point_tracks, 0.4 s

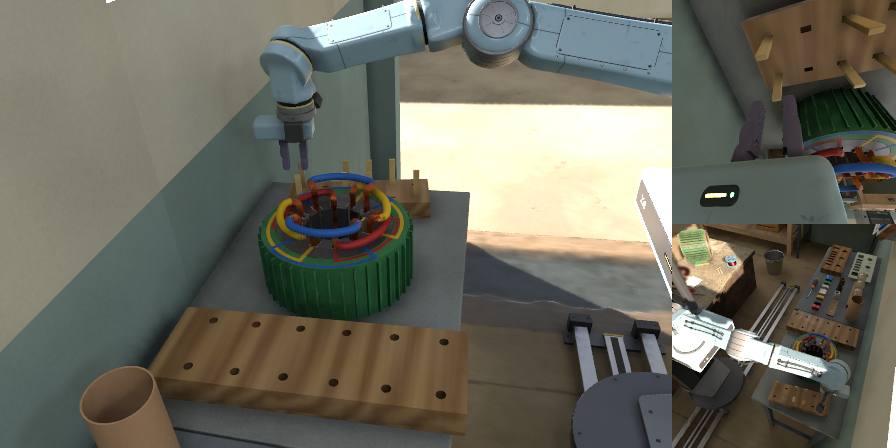R -64 -114 1006, 6 83 55, 99 0 -10, 22. Base. Camera 561, -8 -83 -55
0: (293.8, 98.9, 0.940)
1: (289.1, 161.4, 1.008)
2: (311.5, 161.1, 1.004)
base: (0.000, 0.000, 0.000)

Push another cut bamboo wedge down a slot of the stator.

0: (292.7, 109.6, 0.950)
1: (288.2, 170.7, 1.019)
2: (310.4, 170.5, 1.014)
